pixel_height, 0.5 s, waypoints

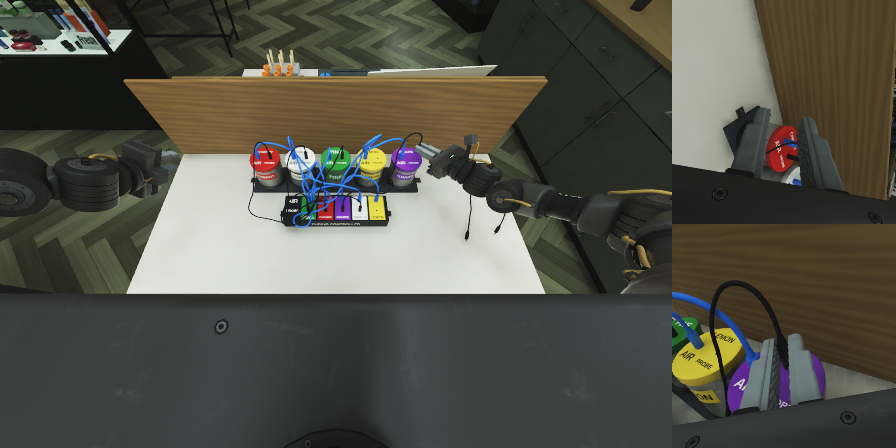R 273 532 547, -60 20 78, 79 0 61, 9. L -420 435 402, 1 59 81, 41 -74 54, 25. Base. Head 0 63. Camera 704, 0 89 46, 100 0 0

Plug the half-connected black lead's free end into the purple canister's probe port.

R419148169500500500491 L170160269 B500500500
